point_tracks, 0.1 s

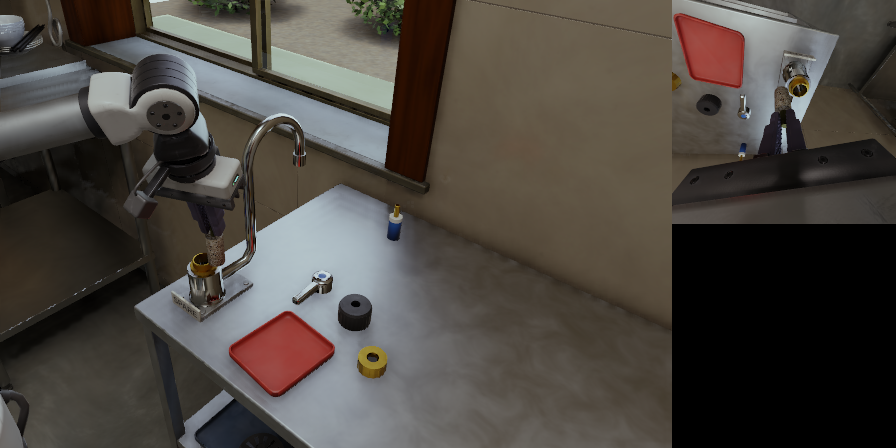R -173 1 711, 3 61 79, -96 -19 18, 9. Base. Camera 584, 5 -82 -57
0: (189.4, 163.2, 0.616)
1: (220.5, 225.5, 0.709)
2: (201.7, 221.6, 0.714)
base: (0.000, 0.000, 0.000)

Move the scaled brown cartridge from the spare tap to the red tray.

0: (210.9, 189.7, 0.600)
1: (239.6, 251.1, 0.691)
2: (226.5, 247.1, 0.697)
